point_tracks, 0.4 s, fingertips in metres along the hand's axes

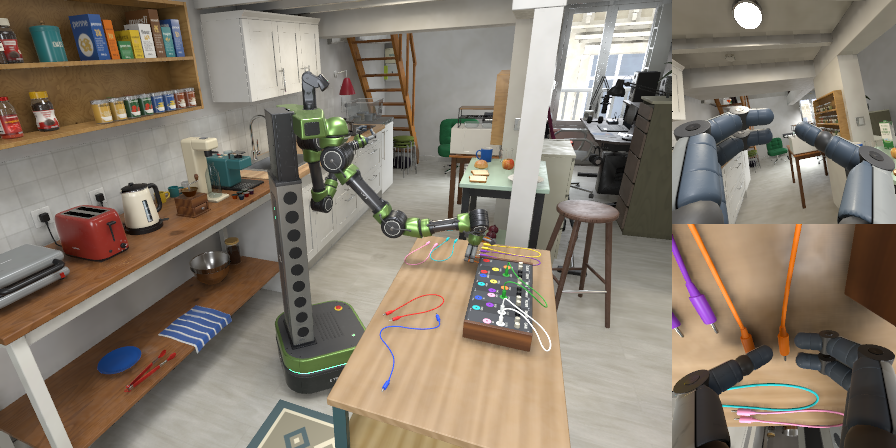R 590 153 1773, -6 87 48, -44 41 -80, 21, tips 0 -20 130, 12 19 131, -12 19 130. L 200 -579 2433, 48 -76 44, 87 34 -35, 21, tips 0 20 130, 12 -18 131, -12 -18 131. Base. Camera 877, -5 -92 -39
0: (475.2, 234.3, 1.715)
1: (469.8, 255.6, 1.789)
2: (468.1, 260.0, 1.757)
3 thumb: (0.000, -0.020, 0.130)
4 index: (0.012, 0.019, 0.131)
5 middle: (-0.012, 0.019, 0.130)
10: (359.1, 140.6, 2.381)
11: (371.1, 128.1, 2.426)
12: (365.0, 126.4, 2.441)
13 thumb: (0.000, 0.020, 0.130)
14 index: (0.012, -0.018, 0.131)
15 middle: (-0.012, -0.018, 0.131)
base: (0.000, 0.000, 0.000)

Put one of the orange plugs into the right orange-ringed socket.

0: (474.9, 236.9, 1.720)
1: (469.6, 258.1, 1.794)
2: (467.9, 262.5, 1.761)
15 middle: (-0.012, -0.019, 0.131)
